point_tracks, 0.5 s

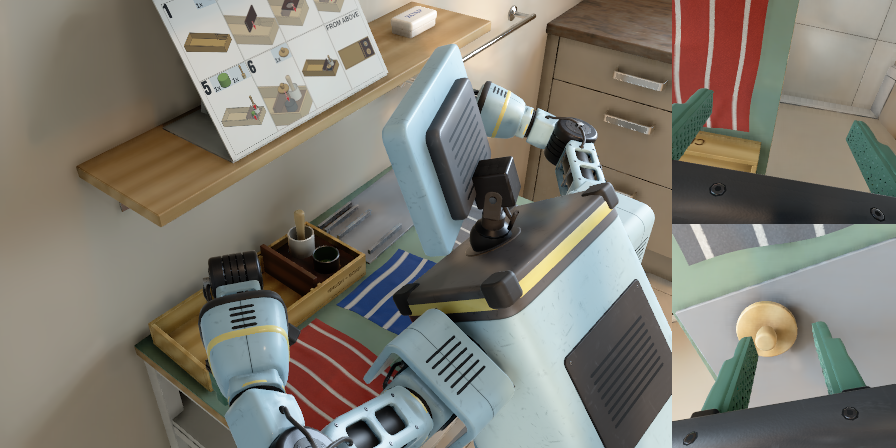R 265 -144 1784, 0 78 62, -69 45 -56, 46. L -134 241 1106, 4 79 61, -69 46 -56, 110. Base. Camera 1052, -4 -79 -61
0: (441.6, 127.2, 1.709)
1: (445.0, 162.4, 1.802)
2: (429.4, 172.7, 1.765)
10: (242.4, 320.2, 1.033)
11: (219.8, 397.4, 1.070)
12: (281.2, 350.1, 1.142)
base: (0.000, 0.000, 0.000)

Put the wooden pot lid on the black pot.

0: (444.7, 125.9, 1.725)
1: (449.0, 161.2, 1.817)
2: (433.6, 171.5, 1.780)
10: (242.4, 320.1, 1.033)
11: (219.8, 397.4, 1.070)
12: (281.1, 350.1, 1.142)
